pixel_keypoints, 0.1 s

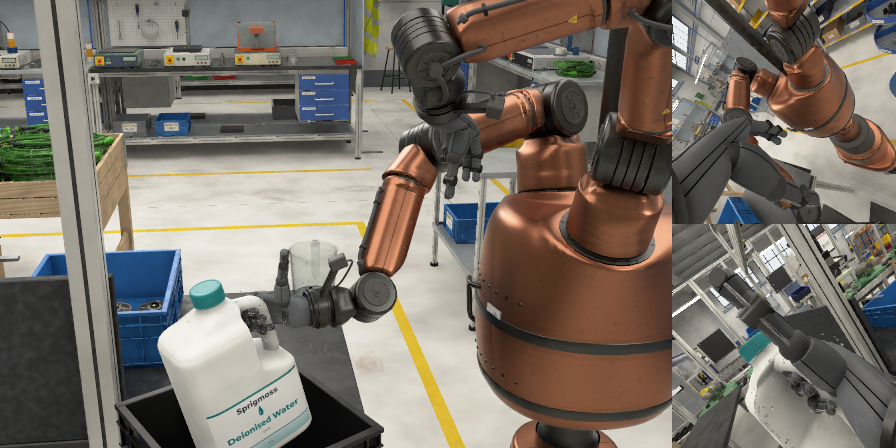R -142 142 1088, -58 31 -75, -81 -17 55, 17, tips 103 3 28, 17 35 66, 4 31 58, -14 25 47. L 167 -56 1018, 2 94 34, -47 31 -83, 74, tips 13 4 104, 20 -83 105, 5 -83 105, -8 -34 55. Camera 897, 0 -94 -33

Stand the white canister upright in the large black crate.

R454628510414683511393671513t500500500i500500495m500502498r499503500 L628302501612449499636421503t500500500i500500501m500500500r500500499
